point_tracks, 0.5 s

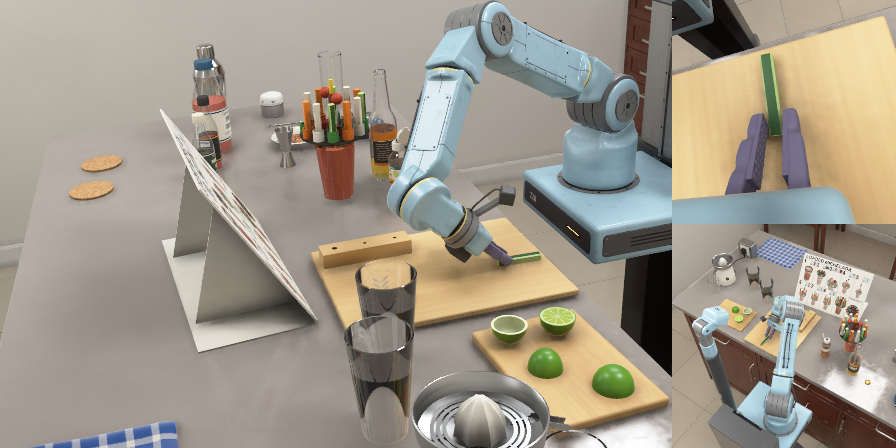R 281 56 1409, 77 50 39, 19 41 -89, 15. Base. Camera 714, -8 -90 -43
0: (450.9, 220.7, 1.361)
1: (498.6, 251.7, 1.424)
2: (506.3, 261.2, 1.393)
base: (0.000, 0.000, 0.000)

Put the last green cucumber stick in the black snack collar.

0: (450.0, 222.1, 1.365)
1: (498.6, 254.0, 1.424)
2: (504.5, 261.2, 1.400)
